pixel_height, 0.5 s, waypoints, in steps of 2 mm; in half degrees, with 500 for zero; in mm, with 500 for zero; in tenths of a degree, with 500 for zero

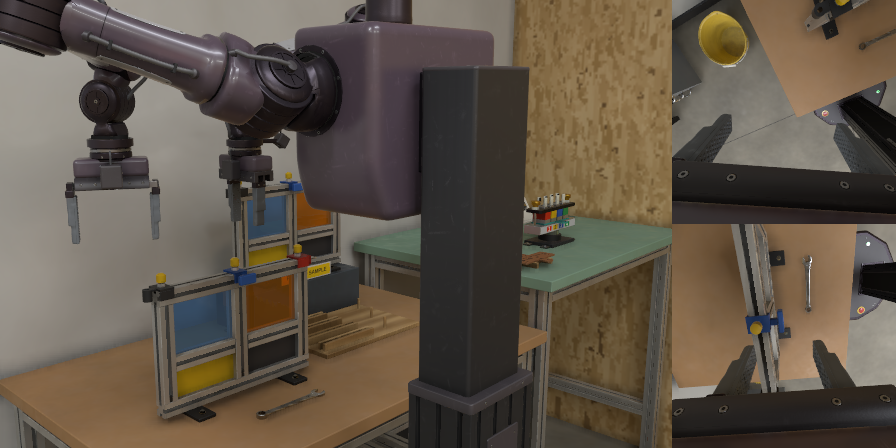R -174 248 1383, 1 100 0, 71 -1 -71, 60. L -352 228 1131, 0 100 0, 97 0 26, 110. Base. Camera 1344, 0 19 98, 100 1 0

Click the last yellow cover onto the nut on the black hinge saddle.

done
